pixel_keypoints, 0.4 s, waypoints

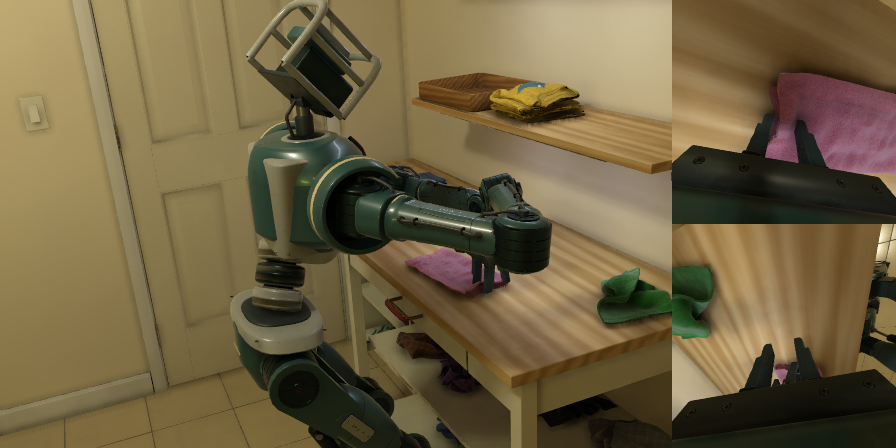R 376 102 1482, 27 80 54, -88 44 -21, 29. L 351 144 1675, 6 91 42, -45 -35 82, 32. Base. Camera 1524, -9 -94 -33

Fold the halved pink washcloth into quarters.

R667503500 L645522503638583501649595504 B500500500
